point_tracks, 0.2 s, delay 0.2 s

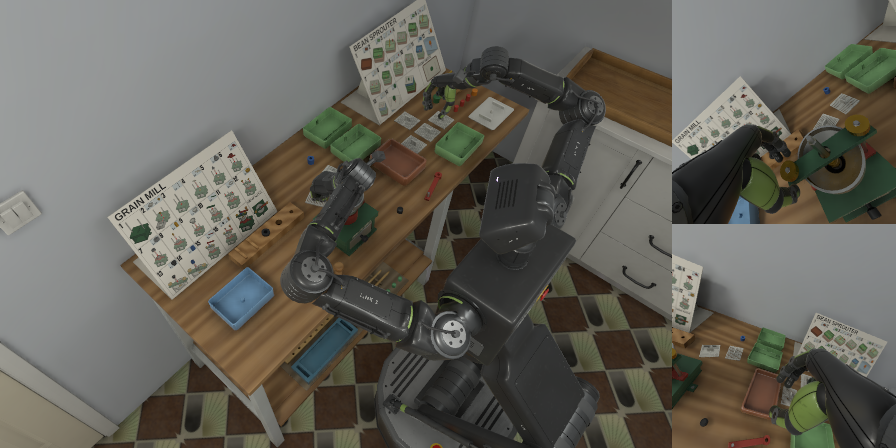R 281 -324 1426, -19 70 69, -62 -63 47, 33, tips 15 23 125, 24 71 125, 6 71 125, -10 41 66, -21 39 60. L -14 -63 1378, 1 59 81, 74 54 -40, 40, tips 15 -19 125, 24 -74 126, 6 -74 125, -10 -40 66, -21 -39 60. Base. Camera 1287, -1 -59 -81
0: (448.7, 70.5, 1.343)
1: (440.8, 113.8, 1.413)
2: (427.6, 104.1, 1.438)
3: (0.015, 0.023, 0.125)
4: (0.024, 0.071, 0.125)
5: (0.006, 0.071, 0.125)
6: (-0.010, 0.041, 0.066)
7: (-0.021, 0.039, 0.060)
10: (329.3, 170.5, 1.281)
11: (338.2, 205.7, 1.366)
12: (322.1, 194.3, 1.390)
13: (0.015, -0.019, 0.125)
14: (0.024, -0.074, 0.126)
15: (0.006, -0.074, 0.125)
16: (-0.010, -0.040, 0.066)
17: (-0.021, -0.039, 0.060)
base: (0.000, 0.000, 0.000)

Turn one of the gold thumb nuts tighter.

0: (448.8, 70.4, 1.343)
1: (440.8, 113.8, 1.413)
2: (427.6, 104.1, 1.438)
3: (0.015, 0.024, 0.125)
4: (0.024, 0.070, 0.126)
6: (-0.010, 0.041, 0.065)
10: (329.3, 170.8, 1.282)
11: (337.8, 205.8, 1.367)
12: (322.4, 194.9, 1.390)
13: (0.015, -0.022, 0.125)
14: (0.024, -0.071, 0.126)
15: (0.006, -0.072, 0.125)
